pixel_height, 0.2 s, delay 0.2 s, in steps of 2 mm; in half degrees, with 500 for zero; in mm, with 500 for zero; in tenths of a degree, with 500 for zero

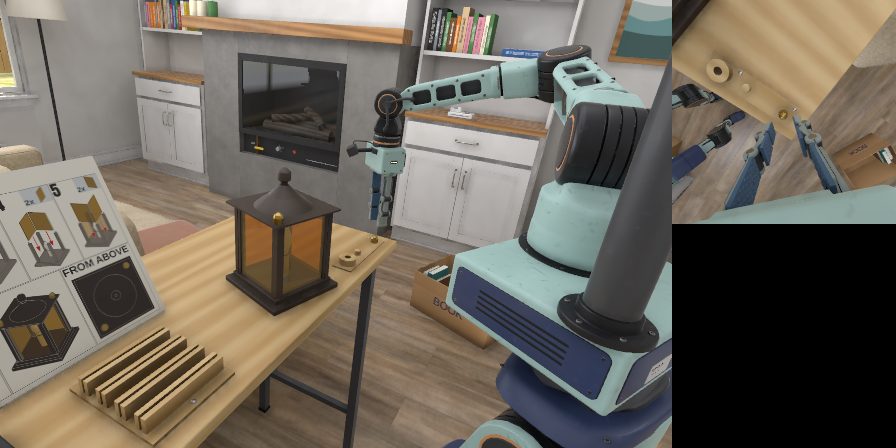R 139 396 1000, 1 100 0, -35 1 94, 34. Base. Camera 1277, 3 39 92, 100 -8 0

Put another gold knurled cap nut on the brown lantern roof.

R377217436500500500500 B500500500
